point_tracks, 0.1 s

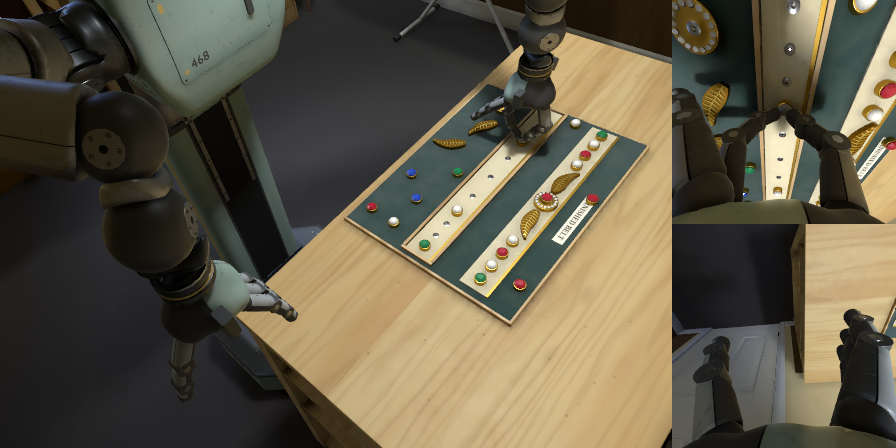R -125 145 627, 14 61 78, 69 -63 36, 126, tips 0 -75 145, 23 74 147, 0 74 147, -23 74 147. L 385 -188 1067, 14 61 78, 72 48 -51, 5, tips 0 11 145, 23 -99 133, 0 -11 147, -23 -102 129. Base. Camera 822, -15 -61 -78
0: (196.9, 293.0, 0.533)
1: (184.2, 387.8, 0.600)
2: (275.8, 301.3, 0.653)
3: (0.000, -0.075, 0.145)
4: (0.023, 0.074, 0.147)
5: (0.000, 0.074, 0.147)
6: (-0.023, 0.074, 0.147)
10: (530.9, 83.9, 0.974)
11: (527.7, 134.0, 1.061)
12: (516.7, 129.3, 1.074)
13: (0.000, 0.011, 0.145)
14: (0.023, -0.099, 0.133)
15: (0.000, -0.011, 0.147)
16: (-0.023, -0.102, 0.129)
base: (0.000, 0.000, 0.000)

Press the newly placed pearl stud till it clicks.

0: (196.4, 293.2, 0.533)
1: (183.8, 387.9, 0.601)
2: (275.5, 301.3, 0.653)
10: (530.3, 84.7, 0.976)
11: (526.8, 134.4, 1.064)
12: (516.6, 130.0, 1.076)
14: (0.023, -0.103, 0.129)
15: (0.000, -0.010, 0.147)
